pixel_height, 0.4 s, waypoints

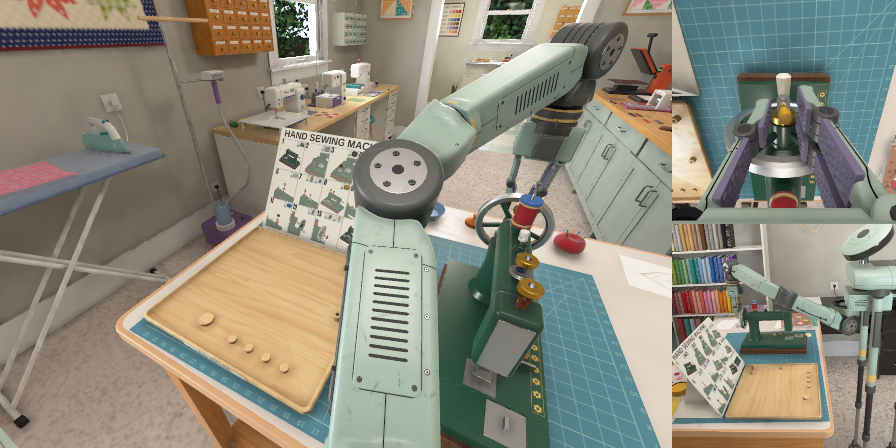R 353 267 467, 0 100 0, 88 0 -48, 23. Base. Head 29 34. Camera 493, 0 57 82, 100 0 0

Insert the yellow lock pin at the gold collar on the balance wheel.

R518188247501500500516 B500500500
